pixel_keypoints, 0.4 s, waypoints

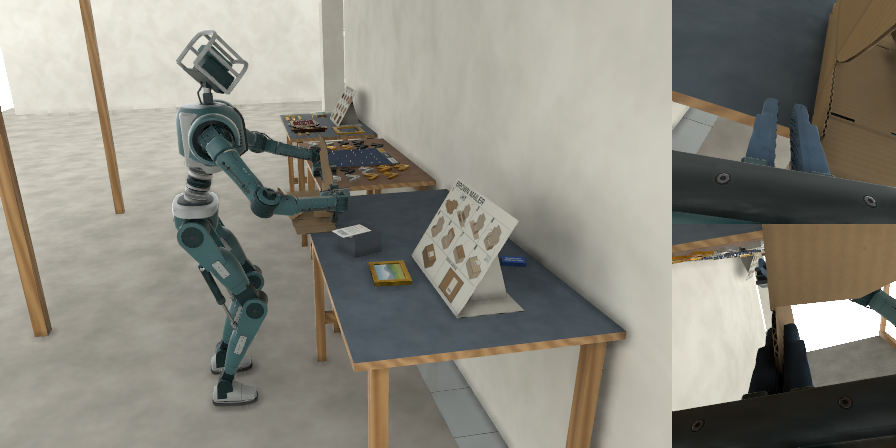R -18 -133 2222, -15 -26 95, -98 16 -11, 3. L -28 -192 2524, 28 66 -70, -95 12 -27, 13. Base. Camera 1567, -2 -94 -34

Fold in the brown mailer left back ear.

R499459500496449500493450500 L476418490481445494487444494 B500500500
